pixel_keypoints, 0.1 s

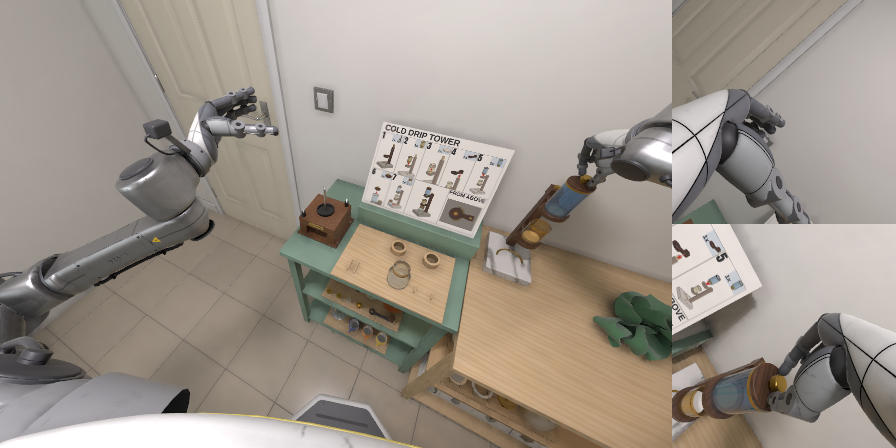R 609 -114 581, 34 62 71, 13 -78 61, 12, tips 16 32 134, 17 73 135, 7 48 68, -11 46 60. L -150 -222 473, 86 -38 33, 50 73 -46, 104, tips 9 10 133, 25 -112 135, 7 -113 135, -11 -113 131. Base. Camera 749, 0 -66 -75

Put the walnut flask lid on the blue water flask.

R773363500754437496745421504t500496499i500499500m500499505r500498504 L359353501435356500413307500 B500500500
